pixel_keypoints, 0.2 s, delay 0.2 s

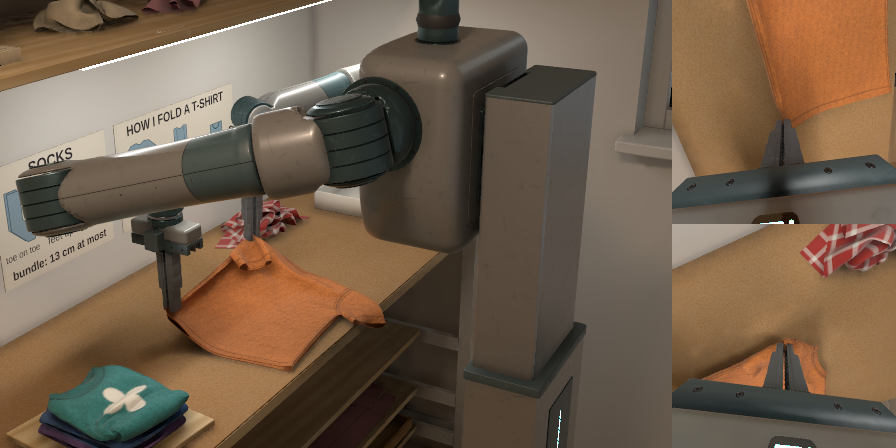R -178 20 2040, -4 91 40, 85 -18 50, 4. L -306 148 1799, 1 93 37, 86 18 -47, 3. Base. Camera 892, -1 -93 -37

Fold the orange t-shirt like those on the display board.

R396447518387525518399521520 L311537519321626518310621519 B500500500
